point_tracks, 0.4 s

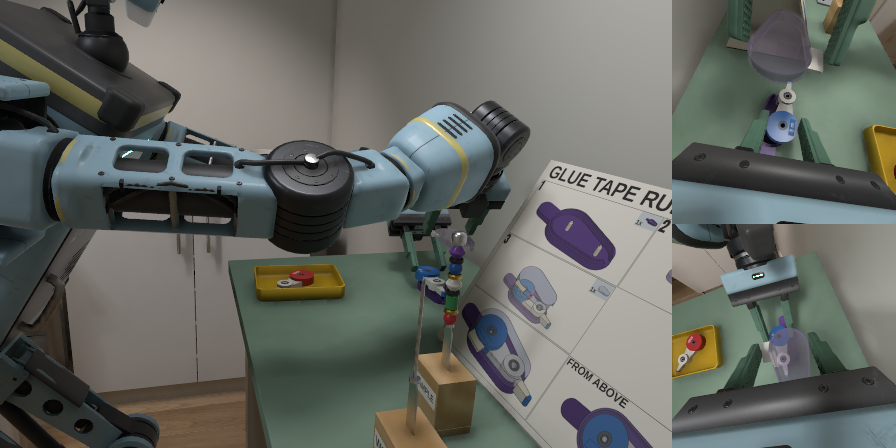R 192 4 887, -13 62 78, 99 1 16, 65. L 165 71 946, 9 82 -57, -99 0 -17, 41. Camera 367, 5 -96 -27
0: (472.4, 176.9, 0.794)
1: (424.6, 225.5, 0.880)
2: (472.4, 225.7, 0.894)
10: (414.7, 208.9, 1.014)
11: (410.3, 262.6, 0.941)
12: (442.9, 262.3, 0.951)

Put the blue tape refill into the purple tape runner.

0: (472.5, 176.9, 0.793)
1: (427.4, 225.5, 0.881)
2: (469.7, 225.7, 0.893)
10: (420.0, 211.4, 1.015)
11: (419.2, 265.6, 0.944)
12: (446.4, 265.1, 0.953)
